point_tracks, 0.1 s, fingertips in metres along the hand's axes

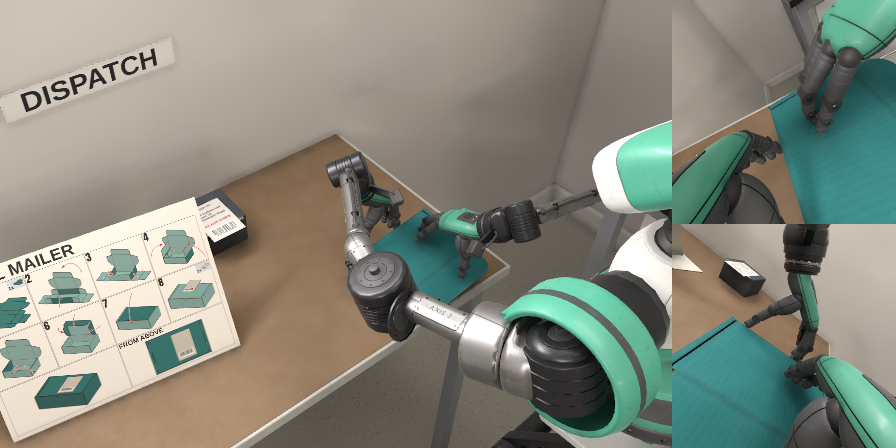R 212 61 1465, -19 64 74, -68 -63 37, 96, tips 16 -10 123, 21 106 124, 4 107 126, -12 107 122, -28 104 102. L 87 24 1516, -6 83 56, -63 40 -66, 96, tips 15 12 123, 21 -106 124, 4 -107 126, -12 -107 122, -28 -103 103. Base. Camera 1137, 1 -72 -69
0: (459.4, 214.4, 1.376)
1: (462.4, 272.3, 1.444)
2: (419.7, 235.0, 1.487)
3 thumb: (0.016, -0.010, 0.123)
4 index: (0.021, 0.106, 0.124)
5 middle: (0.004, 0.107, 0.126)
6 ring: (-0.012, 0.107, 0.122)
7 little: (-0.028, 0.104, 0.102)
10: (382.6, 185.3, 1.448)
11: (360.0, 246.6, 1.477)
12: (393.2, 223.5, 1.554)
13 thumb: (0.015, 0.012, 0.123)
14 index: (0.021, -0.106, 0.124)
15 middle: (0.004, -0.107, 0.126)
16 ring: (-0.012, -0.107, 0.122)
17 little: (-0.028, -0.103, 0.103)
base: (0.000, 0.000, 0.000)

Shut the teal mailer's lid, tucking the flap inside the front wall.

0: (459.3, 218.0, 1.382)
1: (458.8, 274.1, 1.455)
2: (417.8, 234.7, 1.493)
3 thumb: (0.015, -0.008, 0.123)
6 ring: (-0.012, 0.106, 0.122)
10: (382.5, 185.4, 1.449)
11: (359.9, 246.7, 1.478)
12: (393.1, 223.6, 1.554)
14 index: (0.021, -0.106, 0.125)
15 middle: (0.004, -0.107, 0.125)
17 little: (-0.028, -0.105, 0.103)
